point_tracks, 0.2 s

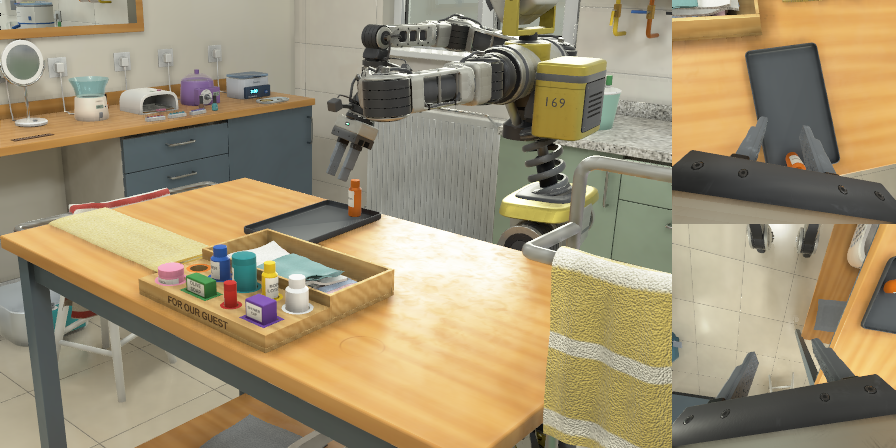R 100 -272 2046, -1 95 30, -29 29 -91, 75. L 4 -114 1738, -38 92 11, -45 -28 84, 46. Base. Camera 553, 1 -95 -31
0: (374.7, 71.5, 2.009)
1: (377.9, 115.2, 2.089)
2: (368.9, 121.3, 2.003)
10: (357.6, 120.7, 1.725)
11: (330.2, 168.1, 1.766)
12: (343.8, 175.0, 1.710)
base: (0.000, 0.000, 0.000)

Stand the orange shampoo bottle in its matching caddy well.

0: (374.7, 71.5, 2.010)
1: (377.9, 115.3, 2.089)
2: (368.9, 121.3, 2.003)
10: (365.5, 119.0, 1.761)
11: (338.5, 165.3, 1.803)
12: (351.5, 172.0, 1.747)
